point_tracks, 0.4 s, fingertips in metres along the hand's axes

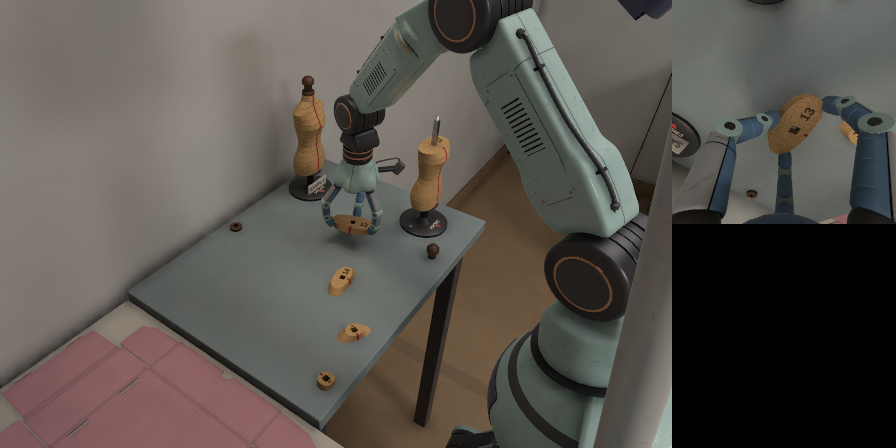R 41 -16 1159, -1 78 63, -31 59 -74, 62, tips 0 -13 146, 43 28 147, -45 28 147. Base. Camera 1576, 1 -79 -61
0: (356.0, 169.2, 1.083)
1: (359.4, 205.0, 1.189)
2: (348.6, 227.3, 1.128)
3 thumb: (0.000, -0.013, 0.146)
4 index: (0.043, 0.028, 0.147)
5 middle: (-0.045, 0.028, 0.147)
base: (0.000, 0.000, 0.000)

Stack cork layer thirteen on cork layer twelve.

0: (359.9, 149.0, 1.051)
1: (371.6, 193.4, 1.140)
2: (344.8, 203.4, 1.113)
3 thumb: (0.000, -0.002, 0.141)
4 index: (0.036, 0.021, 0.146)
5 middle: (-0.037, 0.020, 0.146)
